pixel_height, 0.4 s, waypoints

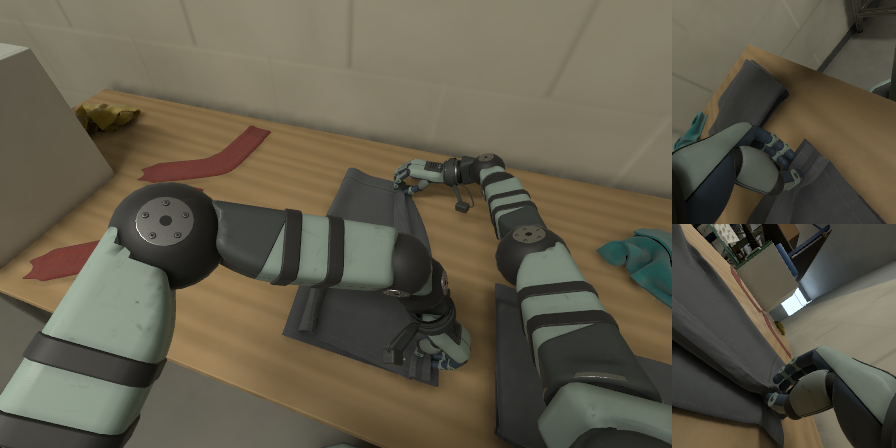R 167 549 599, -44 87 24, -82 -49 28, 13, tips 13 26 105, 18 52 105, 3 52 105, -10 53 102. L 154 542 179, -20 98 7, -93 -21 31, 14, tips 12 -26 105, 18 -52 105, 3 -52 105, -10 -52 102. Base. Head -12 49. Camera 579, 0 75 66, 100 0 0

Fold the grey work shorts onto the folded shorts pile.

R403186035501502498507t500498500i500503501m500503500r500503500 L431357039500500500507t500502500i500496500m500497500r500496500 B500500500
